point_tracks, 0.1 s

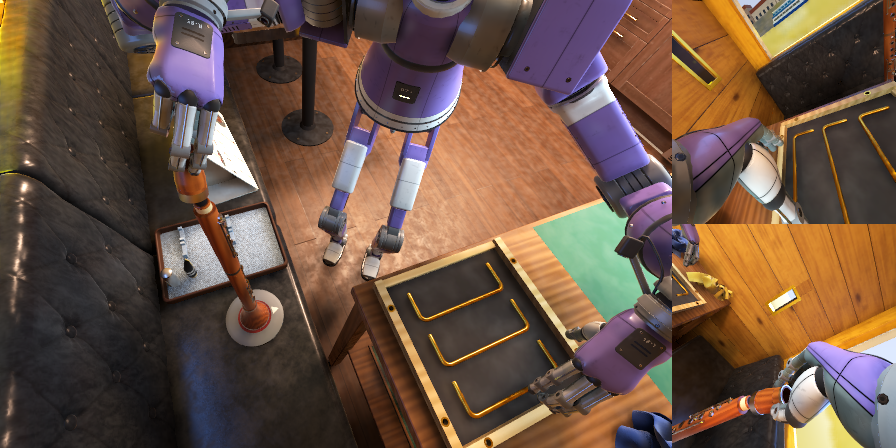R -172 -80 364, -42 75 52, 31 65 -69, 20, tips 16 28 124, 25 63 126, 6 63 125, -10 43 56. L 337 210 484, -8 51 86, 72 -57 41, 96, tips 15 12 123, 21 -106 124, 4 -106 125, -13 -107 122. Base. Camera 936, 9 -51 -86
0: (206.7, 44.7, 0.301)
1: (185.5, 145.0, 0.377)
2: (185.1, 162.6, 0.350)
3: (0.016, 0.028, 0.124)
4: (0.025, 0.063, 0.126)
5: (0.006, 0.063, 0.125)
6: (-0.010, 0.043, 0.056)
10: (624.2, 347.3, 0.381)
11: (571.7, 333.7, 0.507)
12: (538.7, 390.4, 0.460)
13: (0.015, 0.012, 0.123)
14: (0.021, -0.106, 0.124)
15: (0.004, -0.106, 0.125)
16: (-0.013, -0.107, 0.122)
base: (0.000, 0.000, 0.000)

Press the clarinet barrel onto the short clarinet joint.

0: (206.6, 45.3, 0.302)
1: (185.5, 148.6, 0.373)
2: (185.4, 159.5, 0.356)
3: (0.021, 0.062, 0.110)
4: (0.021, 0.045, 0.119)
5: (0.005, 0.049, 0.118)
6: (-0.010, 0.042, 0.056)
10: (624.2, 347.3, 0.381)
11: (571.6, 333.7, 0.508)
12: (538.6, 390.4, 0.460)
